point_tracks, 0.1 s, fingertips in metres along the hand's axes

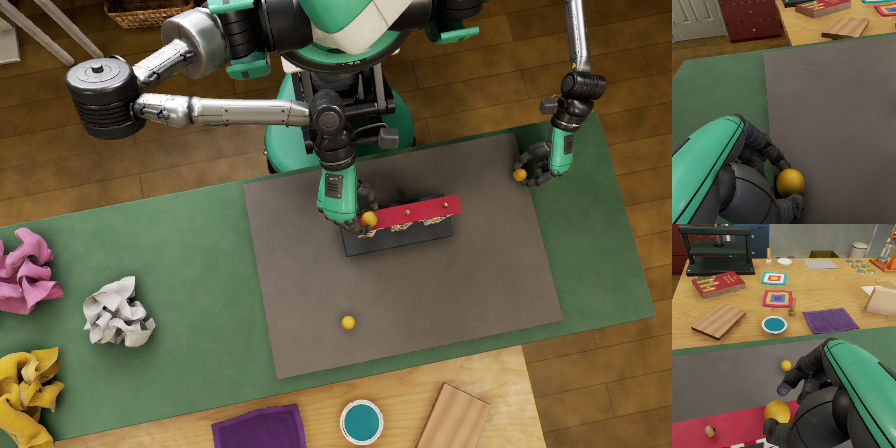R 59 -12 844, 48 28 83, -33 94 -13, 14, tips 15 26 125, 16 67 126, 6 43 74, -10 40 66, -21 39 60. L 425 -114 1067, -47 31 82, -37 -92 13, 14, tips 15 -26 124, 15 -65 125, 7 -45 63, -10 -43 56, -22 -41 51. Base. Camera 1865, 0 -14 -99
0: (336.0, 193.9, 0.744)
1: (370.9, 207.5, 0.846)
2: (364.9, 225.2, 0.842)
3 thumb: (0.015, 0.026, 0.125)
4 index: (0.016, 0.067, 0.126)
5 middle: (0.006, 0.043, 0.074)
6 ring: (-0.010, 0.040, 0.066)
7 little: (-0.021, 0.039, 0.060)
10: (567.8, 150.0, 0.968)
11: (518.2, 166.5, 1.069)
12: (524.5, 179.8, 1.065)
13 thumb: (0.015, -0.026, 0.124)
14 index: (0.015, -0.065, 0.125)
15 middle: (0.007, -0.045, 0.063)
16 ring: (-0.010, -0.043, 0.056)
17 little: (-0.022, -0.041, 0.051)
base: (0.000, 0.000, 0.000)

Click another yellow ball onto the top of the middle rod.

0: (336.1, 193.7, 0.741)
1: (370.4, 209.2, 0.843)
2: (365.7, 223.2, 0.839)
3 thumb: (0.015, 0.031, 0.125)
4 index: (0.016, 0.059, 0.126)
10: (567.8, 149.8, 0.968)
11: (519.5, 169.2, 1.068)
12: (523.2, 177.1, 1.065)
13 thumb: (0.015, -0.036, 0.121)
14 index: (0.016, -0.055, 0.122)
16 ring: (-0.011, -0.044, 0.055)
17 little: (-0.021, -0.041, 0.051)
